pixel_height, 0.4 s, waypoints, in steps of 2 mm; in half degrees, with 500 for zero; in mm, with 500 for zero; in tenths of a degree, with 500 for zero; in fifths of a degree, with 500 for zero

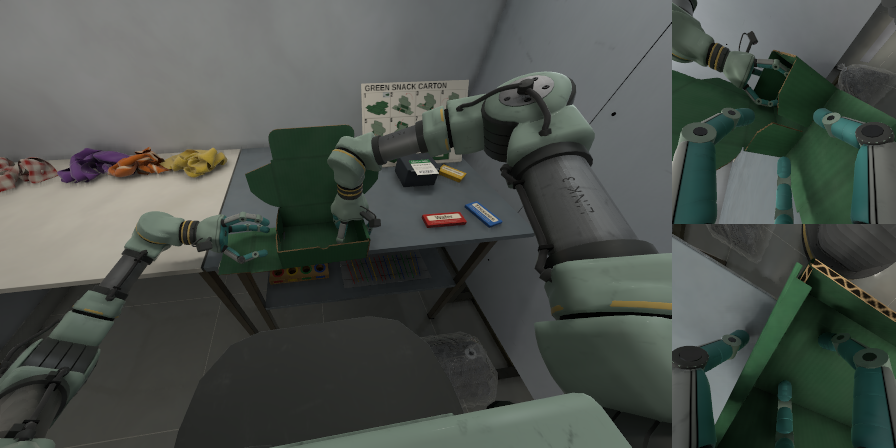R 39 483 423, 4 100 0, -99 4 -14, 82, tips 0 -52 147, 42 28 148, -39 24 147. L -190 445 385, 96 23 15, 2 49 -87, 75, tips 0 46 146, 40 -23 147, -40 -23 147. Base. Head -8 46. Camera 1303, 0 72 69, 100 0 0

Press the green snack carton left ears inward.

R349236403501500496503i500498499m495502500 L277232430500500500501t500500500i499500500m500500500 B501500500
